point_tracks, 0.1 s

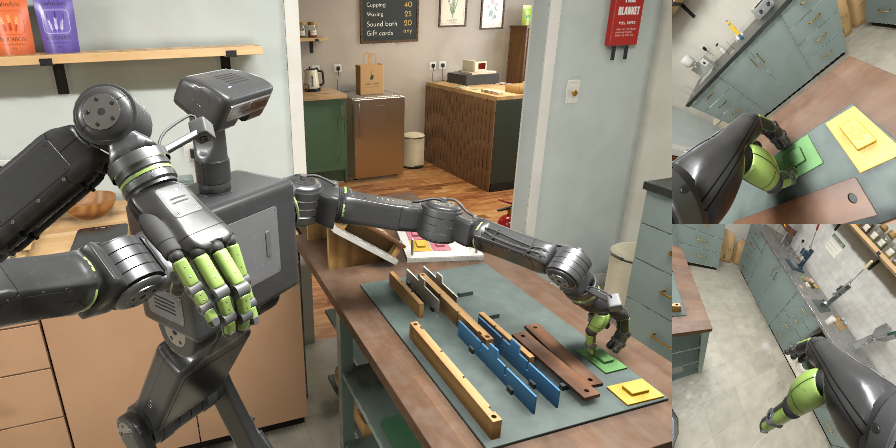R -140 86 591, 3 93 37, 80 20 -57, 96, tips 15 -12 123, 21 106 124, 4 106 125, -13 107 122, -28 104 102. L 554 255 1092, 3 93 36, -95 14 -27, 35, tips 15 -22 124, 23 -72 126, 6 -72 126, -10 -40 66, -21 -39 60. Base. Camera 687, -3 -93 -36
0: (196.3, 198.7, 0.547)
1: (177.1, 286.3, 0.624)
2: (246.1, 315.7, 0.558)
3: (0.015, -0.012, 0.123)
4: (0.021, 0.106, 0.124)
5: (0.004, 0.106, 0.125)
6: (-0.013, 0.107, 0.122)
7: (-0.028, 0.104, 0.102)
10: (611.8, 295.2, 1.049)
11: (591.5, 349.0, 1.085)
12: (613.5, 343.7, 1.100)
13: (0.015, -0.022, 0.124)
14: (0.023, -0.072, 0.126)
15: (0.006, -0.072, 0.126)
16: (-0.010, -0.040, 0.066)
17: (-0.021, -0.039, 0.060)
base: (0.000, 0.000, 0.000)

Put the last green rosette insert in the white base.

0: (196.3, 198.7, 0.547)
1: (177.0, 286.2, 0.624)
2: (246.1, 315.6, 0.558)
10: (611.3, 297.3, 1.051)
11: (591.3, 350.9, 1.087)
12: (613.0, 345.7, 1.102)
16: (-0.010, -0.041, 0.065)
